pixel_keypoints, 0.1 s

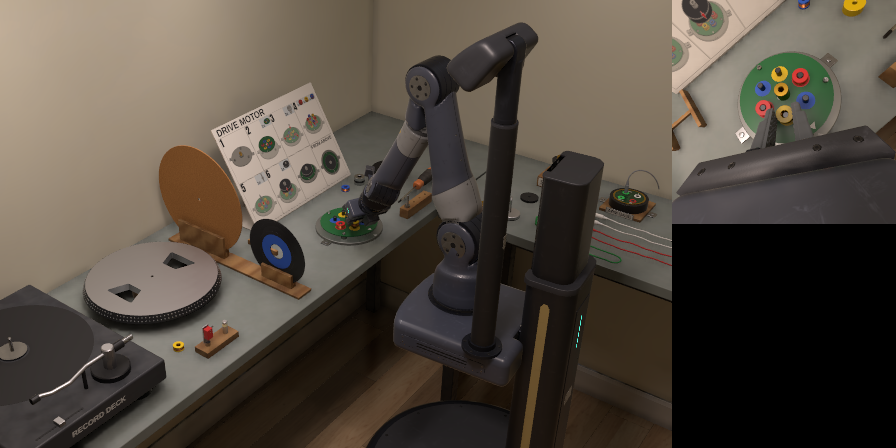R 52 -13 2376, -29 32 90, 90 -23 37, 24. Base. Camera 1261, 0 -86 -51

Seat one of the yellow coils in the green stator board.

R533472501512496502524492500
